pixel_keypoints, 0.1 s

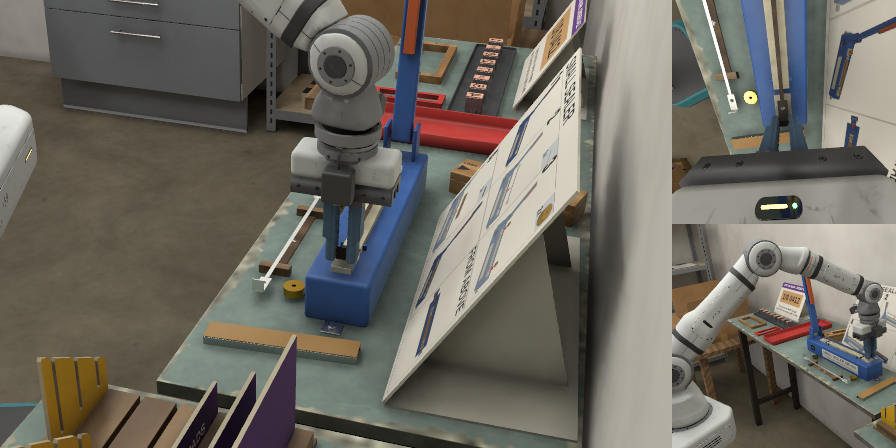R 7 28 1011, -4 88 48, 97 15 -20, 13. Base. Camera 592, 4 -88 -47

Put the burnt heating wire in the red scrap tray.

R499347494486495493503499496 B500500500
